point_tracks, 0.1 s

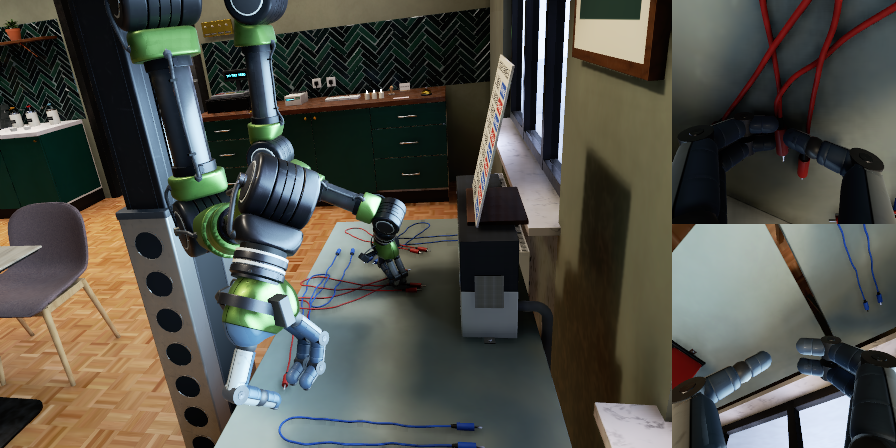R -54 198 566, 25 93 27, 64 -37 68, 24, tips 0 -21 129, 12 20 130, -12 20 131. L 165 167 1398, 25 91 34, -39 -23 89, 4, tips 0 8 125, 12 -14 127, -12 -13 131. Base. Camera 679, -11 -93 -36
0: (257.8, 302.6, 0.533)
1: (274.1, 406.9, 0.551)
2: (301.1, 383.7, 0.581)
3: (0.000, -0.021, 0.129)
4: (0.012, 0.020, 0.130)
5: (-0.012, 0.020, 0.131)
10: (383.9, 244.2, 1.357)
11: (390.9, 280.5, 1.409)
12: (395.1, 283.3, 1.387)
13: (0.000, 0.008, 0.125)
14: (0.012, -0.014, 0.127)
15: (-0.012, -0.013, 0.131)
base: (0.000, 0.000, 0.000)

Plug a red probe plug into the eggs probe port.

0: (257.8, 302.5, 0.534)
1: (273.9, 407.0, 0.551)
2: (301.1, 383.5, 0.581)
3: (0.000, -0.021, 0.130)
4: (0.012, 0.020, 0.131)
10: (383.5, 243.6, 1.357)
11: (390.8, 280.1, 1.407)
12: (394.3, 282.5, 1.389)
13: (0.000, 0.000, 0.119)
14: (0.012, -0.006, 0.125)
15: (-0.012, -0.001, 0.124)
